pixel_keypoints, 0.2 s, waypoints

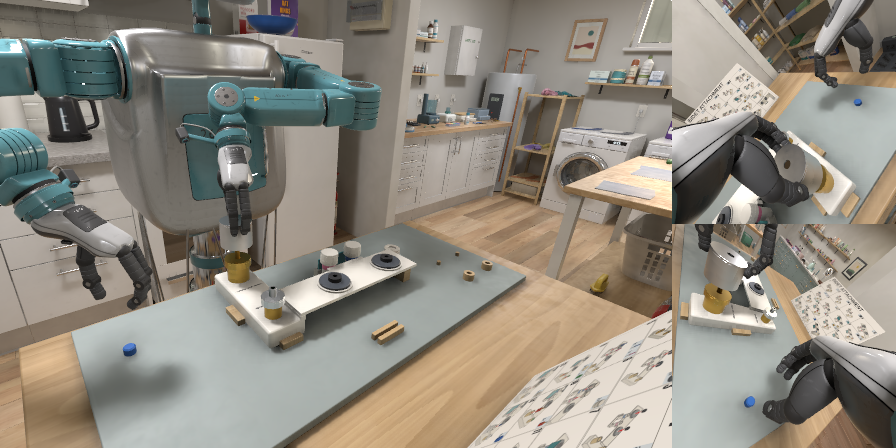R -316 101 531, -3 92 39, 98 10 -15, 44, tips 15 18 124, 24 77 126, 6 77 126. L -184 -3 677, -4 93 37, -43 -36 83, 52, tips 15 -8 125, 24 -75 125, 7 -76 125. Base. Camera 436, 5 -92 -39

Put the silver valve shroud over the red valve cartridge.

R265486501265597501301605502t500500500i501501500m500500500 L397404500398491491404509509t500488500i499506499m500506499 B500500500
